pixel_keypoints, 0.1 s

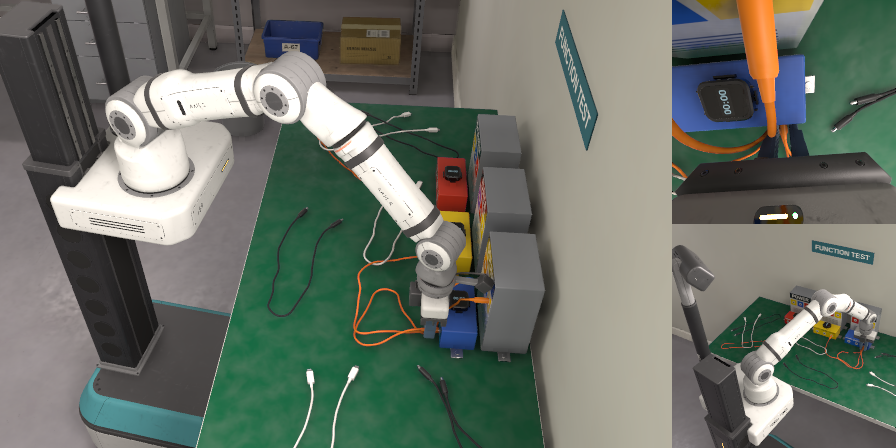R 182 202 1344, 0 73 68, -9 68 -73, 14. Base. Camera 1090, 0 -73 -68

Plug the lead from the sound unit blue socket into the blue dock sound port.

R596591500591642500591663500 B500500500
